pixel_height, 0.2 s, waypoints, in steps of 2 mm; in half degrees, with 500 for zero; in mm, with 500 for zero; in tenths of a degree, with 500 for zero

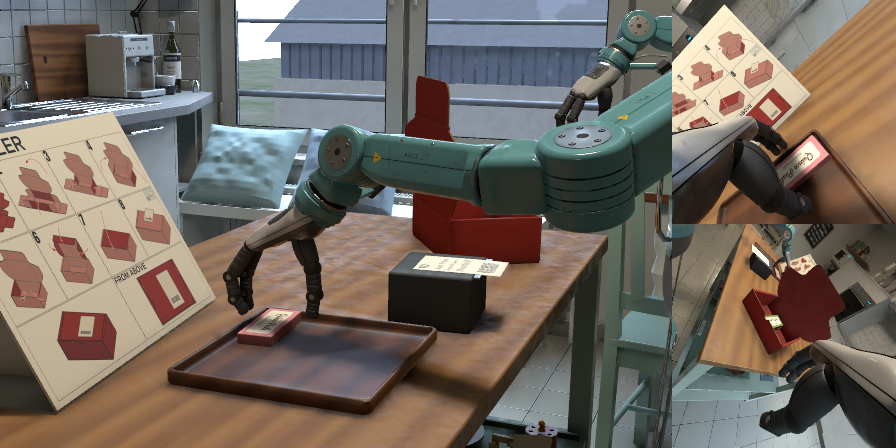R 479 228 1889, -8 99 15, -87 0 -49, 55, tips 15 12 125, 21 81 126, 4 82 125. L -71 361 1182, 0 100 0, 95 0 -30, 73, tips 15 -3 124, 22 -91 125, 4 -90 125. Base. Camera 1253, 0 21 98, 100 0 0

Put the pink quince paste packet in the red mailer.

R582133512500500500501t500500500i500500500m500500500 L279309443500500500499t500500500i500500500m500500500 B500500500
